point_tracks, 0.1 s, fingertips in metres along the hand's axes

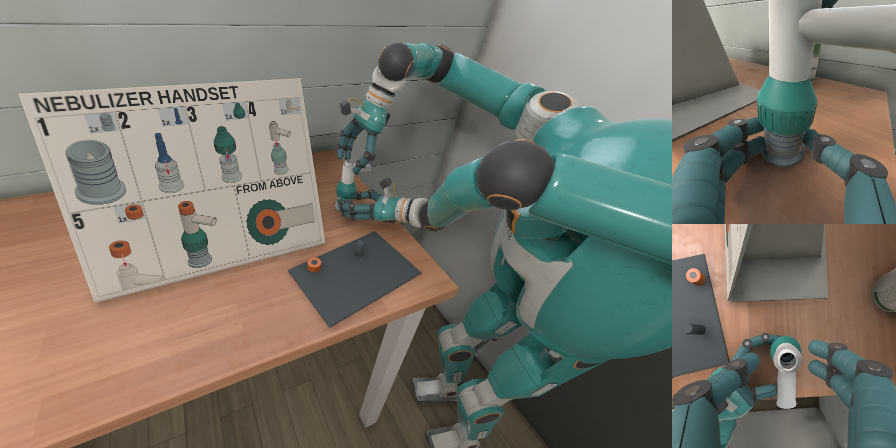R 37 -157 764, -38 77 52, -41 -64 65, 50, tips 0 -34 145, 12 33 147, -12 33 146. L 35 -63 841, -84 -18 51, 52 -53 67, 35, tips 0 27 145, 12 -25 146, -12 -25 146. Base. Camera 520, 7 -76 -65
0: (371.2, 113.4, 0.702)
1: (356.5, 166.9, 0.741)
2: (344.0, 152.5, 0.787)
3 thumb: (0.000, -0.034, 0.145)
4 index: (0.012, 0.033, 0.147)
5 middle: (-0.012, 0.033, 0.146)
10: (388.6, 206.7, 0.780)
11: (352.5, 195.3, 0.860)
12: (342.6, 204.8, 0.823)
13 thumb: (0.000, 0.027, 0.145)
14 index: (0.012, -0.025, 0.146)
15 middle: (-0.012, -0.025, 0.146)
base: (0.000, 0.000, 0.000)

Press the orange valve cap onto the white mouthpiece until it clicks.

0: (372.1, 107.9, 0.673)
1: (359.0, 164.2, 0.717)
2: (343.0, 149.0, 0.758)
5 middle: (-0.012, 0.033, 0.147)
10: (388.6, 206.9, 0.780)
11: (351.2, 196.7, 0.855)
12: (344.0, 203.6, 0.828)
13 thumb: (0.000, -0.006, 0.130)
14 index: (0.012, 0.000, 0.137)
15 middle: (-0.012, 0.000, 0.137)
